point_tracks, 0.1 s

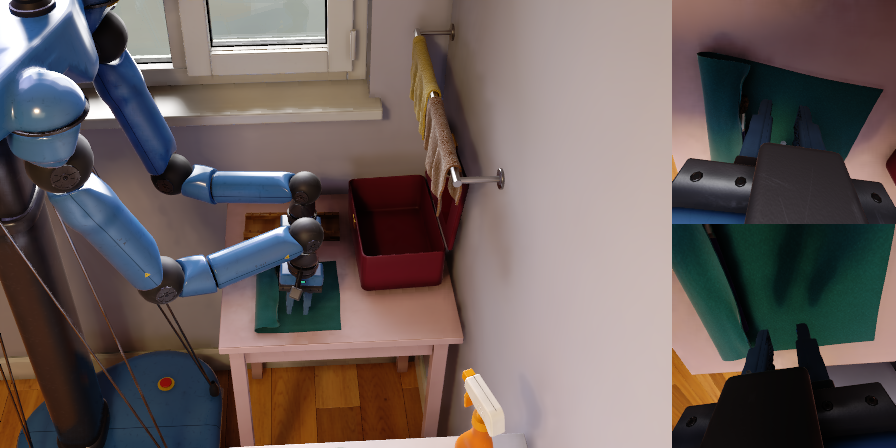R -89 190 1947, -11 75 66, 99 5 11, 27. L -96 87 2063, -12 76 65, 99 5 12, 26. Base. Camera 1468, 0 -75 -66
0: (301.1, 268.6, 1.868)
1: (286.4, 305.3, 1.944)
2: (306.7, 306.1, 1.950)
10: (300.1, 221.3, 1.986)
11: (305.0, 259.0, 2.066)
12: (286.3, 258.1, 2.060)
base: (0.000, 0.000, 0.000)

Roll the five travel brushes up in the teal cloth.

0: (308.0, 267.9, 1.868)
1: (295.3, 305.2, 1.945)
2: (315.6, 305.4, 1.949)
10: (306.4, 221.0, 1.985)
11: (313.4, 258.3, 2.065)
12: (294.7, 258.1, 2.061)
